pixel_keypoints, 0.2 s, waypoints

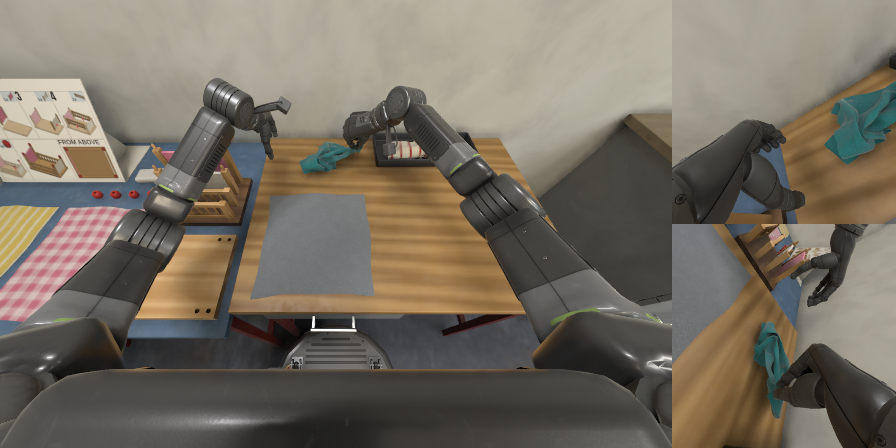R 61 -247 710, 3 15 99, -99 -15 6, 0, tips 15 40 126, 16 54 126, 6 45 65, -10 41 58, -22 41 53. L -191 -238 665, 6 48 88, 6 88 -48, 76, tips 15 -1 125, 21 -93 126, 4 -93 125, -12 -93 121, -27 -95 107. Base. Head 0 54. Camera 1358, 0 -54 -84

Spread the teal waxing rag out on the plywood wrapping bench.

R523327431523368443514365443t501512497i502488496m500500500r500500500l501499500 L420323500434399497436362503t500500500i500500499m500500500l500500500 B500500500
